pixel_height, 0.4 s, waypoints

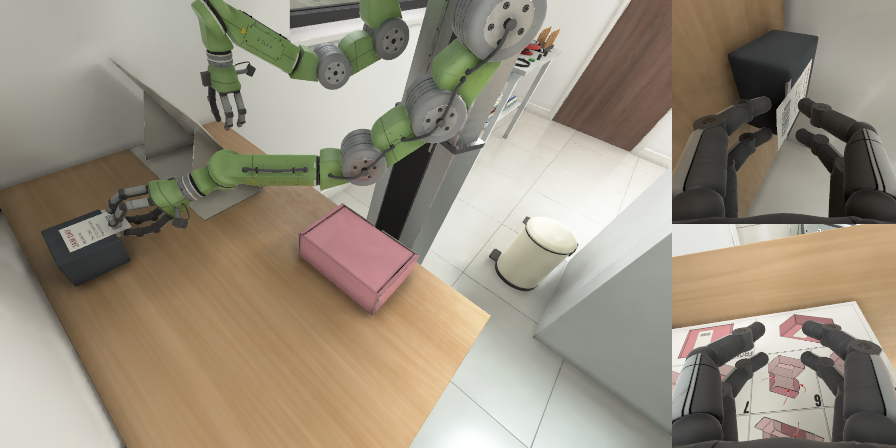R -251 458 817, 0 100 0, 65 0 -76, 36, tips 18 -26 147, 18 26 147, -18 26 147, -18 -25 147. L -412 540 480, -86 37 -36, -28 -92 -27, 26, tips 18 21 146, 18 -21 147, -18 -21 147, -18 21 146. Base. Camera 619, 8 72 69, 99 -11 0

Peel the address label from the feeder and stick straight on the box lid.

R228118161t500500500i500500500m500500500r500500500 L122219079500500500501t500500500i500500500m500500500r500500500 B500500500
